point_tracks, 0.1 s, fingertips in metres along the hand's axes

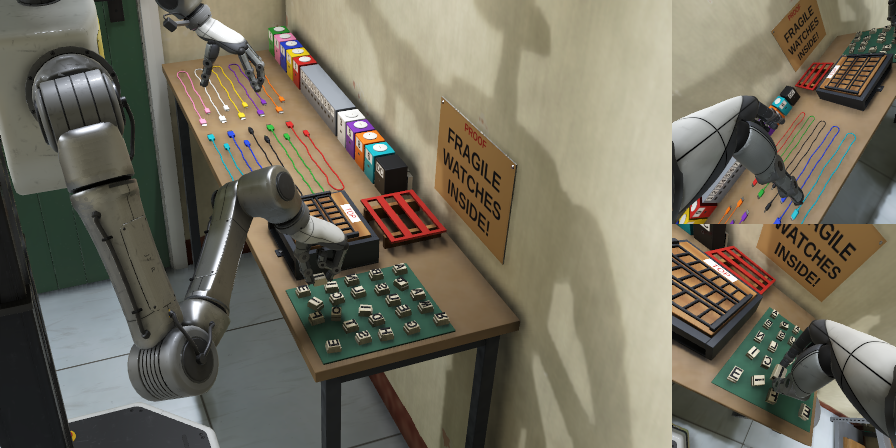R -30 95 1590, -7 84 54, 94 -12 31, 9, tips 16 34 135, 16 70 136, 7 47 69, -11 46 61. L -237 -314 1925, 0 83 55, -100 -5 7, 104, tips 9 10 133, 25 -112 135, 6 -113 135, -11 -113 131. Base. Camera 1048, 0 -83 -56
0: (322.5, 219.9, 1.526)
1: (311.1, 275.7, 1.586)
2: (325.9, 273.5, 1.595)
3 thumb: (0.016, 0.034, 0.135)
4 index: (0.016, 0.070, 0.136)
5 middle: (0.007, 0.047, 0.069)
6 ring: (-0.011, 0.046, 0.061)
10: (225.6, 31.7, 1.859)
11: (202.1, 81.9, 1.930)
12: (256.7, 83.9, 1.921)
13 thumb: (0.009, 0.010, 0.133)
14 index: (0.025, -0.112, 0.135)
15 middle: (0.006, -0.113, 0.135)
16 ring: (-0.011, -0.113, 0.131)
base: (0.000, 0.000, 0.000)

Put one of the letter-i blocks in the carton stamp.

0: (319.4, 199.3, 1.557)
1: (310.4, 254.4, 1.618)
2: (320.5, 253.0, 1.625)
3 thumb: (0.017, 0.044, 0.132)
4 index: (0.018, 0.060, 0.133)
5 middle: (0.007, 0.048, 0.068)
10: (225.6, 31.7, 1.858)
11: (202.1, 81.9, 1.929)
12: (256.7, 83.8, 1.921)
